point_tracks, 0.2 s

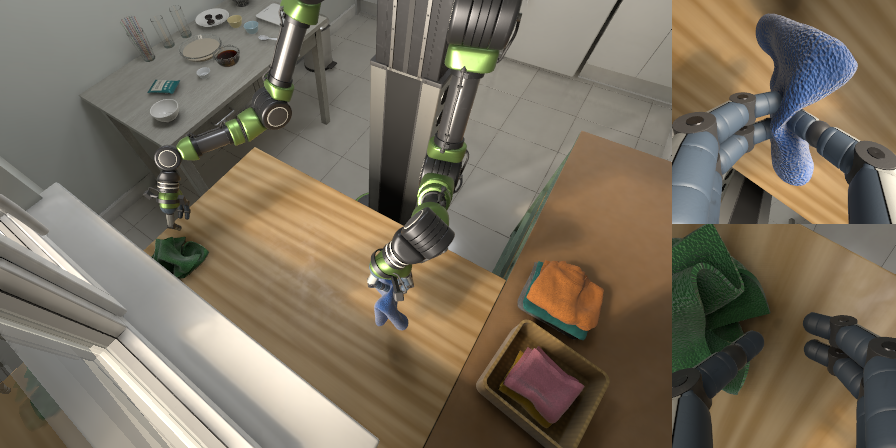R -525 -11 1178, -8 59 81, 10 -80 59, 30, tips 0 -24 146, 12 23 147, -12 23 147. L 133 154 842, 14 58 81, -99 12 9, 3, tips 0 10 142, 12 -10 145, -12 -11 145. Base. Camera 1833, -7 -53 -85
0: (169.1, 196.9, 1.082)
1: (177.1, 225.8, 1.164)
2: (182.5, 214.1, 1.193)
3: (0.000, -0.024, 0.146)
4: (0.012, 0.023, 0.147)
5: (-0.012, 0.023, 0.147)
10: (389.5, 262.6, 0.746)
11: (385.4, 287.1, 0.843)
12: (394.8, 286.2, 0.841)
13: (0.000, 0.010, 0.142)
14: (0.012, -0.010, 0.145)
15: (-0.012, -0.011, 0.145)
base: (0.000, 0.000, 0.000)

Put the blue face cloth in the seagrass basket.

0: (169.2, 196.9, 1.082)
1: (177.2, 225.8, 1.163)
2: (182.5, 214.1, 1.193)
4: (0.012, 0.022, 0.147)
10: (407.5, 268.4, 0.730)
11: (402.5, 292.4, 0.828)
12: (410.8, 290.9, 0.827)
13: (0.000, -0.004, 0.135)
14: (0.012, 0.002, 0.140)
15: (-0.012, 0.003, 0.139)
